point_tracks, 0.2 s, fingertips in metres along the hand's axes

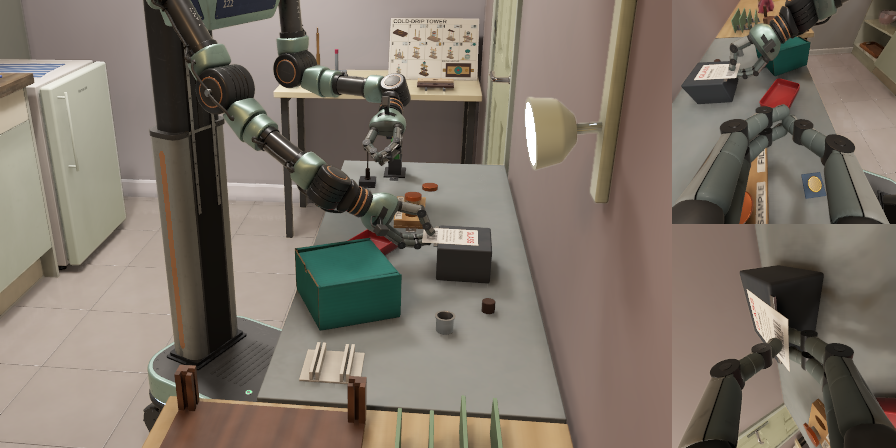R 188 21 1564, 87 41 29, -50 76 42, 2, tips 0 -10 145, 12 8 147, -12 9 147. L 106 -161 1778, -20 77 -60, -96 -4 27, 0, tips 0 6 144, 12 -3 146, -12 -2 146. Base. Camera 1521, -1 -92 -40
0: (375.9, 209.5, 1.530)
1: (427.3, 229.1, 1.560)
2: (421.5, 237.0, 1.569)
3 thumb: (0.000, -0.010, 0.145)
4 index: (0.012, 0.008, 0.147)
5 middle: (-0.012, 0.009, 0.147)
10: (387.4, 121.0, 1.850)
11: (375.4, 155.6, 1.781)
12: (383.6, 155.8, 1.776)
13 thumb: (0.000, 0.006, 0.144)
14 index: (0.012, -0.003, 0.146)
15 middle: (-0.012, -0.002, 0.146)
base: (0.000, 0.000, 0.000)

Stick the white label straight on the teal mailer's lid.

0: (375.9, 209.5, 1.530)
1: (427.0, 229.5, 1.560)
2: (421.8, 236.6, 1.569)
3 thumb: (0.000, -0.007, 0.145)
4 index: (0.012, 0.005, 0.147)
5 middle: (-0.012, 0.005, 0.146)
10: (387.4, 120.9, 1.850)
11: (375.4, 155.6, 1.781)
12: (383.6, 155.7, 1.776)
14 index: (0.012, -0.002, 0.146)
